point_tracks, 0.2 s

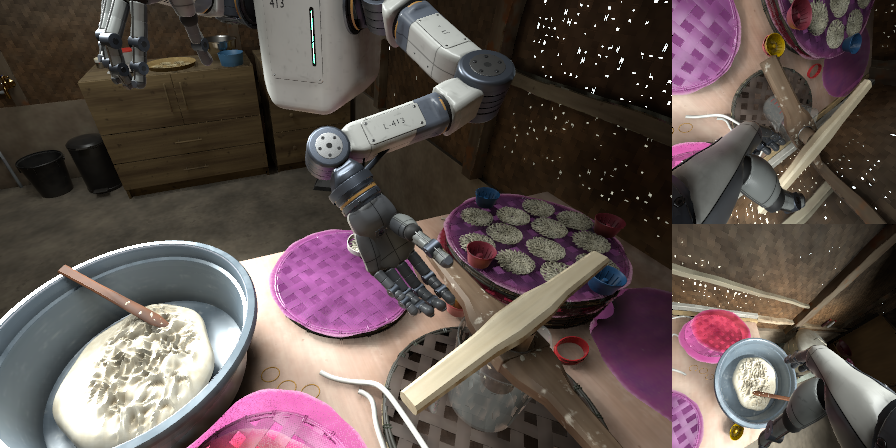R -210 -203 454, 2 80 60, -45 54 -71, 96, tips 15 -12 123, 21 106 124, 4 106 125, -13 107 122, -28 104 102. L 131 68 434, 55 53 -64, -23 -64 -73, 74, tips 15 -3 125, 20 -94 126, 4 -91 125, -13 -92 121, -27 -93 108. Camera 581, -2 -80 -60
0: (138.6, -53.4, 0.382)
1: (204.0, 55.8, 0.495)
2: (133.4, 76.3, 0.413)
3: (0.015, -0.012, 0.123)
4: (0.021, 0.106, 0.124)
5: (0.004, 0.106, 0.125)
6: (-0.013, 0.107, 0.122)
7: (-0.028, 0.104, 0.102)
10: (380.1, 225.7, 0.511)
11: (441.1, 256.1, 0.400)
12: (442.1, 297.0, 0.468)
13: (0.015, -0.003, 0.125)
14: (0.020, -0.094, 0.126)
15: (0.004, -0.091, 0.125)
16: (-0.013, -0.092, 0.121)
17: (-0.027, -0.093, 0.108)

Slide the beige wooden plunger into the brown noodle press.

0: (138.7, -53.5, 0.382)
1: (204.1, 55.7, 0.495)
2: (133.4, 76.2, 0.413)
10: (365.4, 199.7, 0.517)
11: (422.2, 222.6, 0.406)
12: (425.9, 267.2, 0.473)
14: (0.021, -0.091, 0.126)
15: (0.004, -0.090, 0.125)
16: (-0.012, -0.091, 0.121)
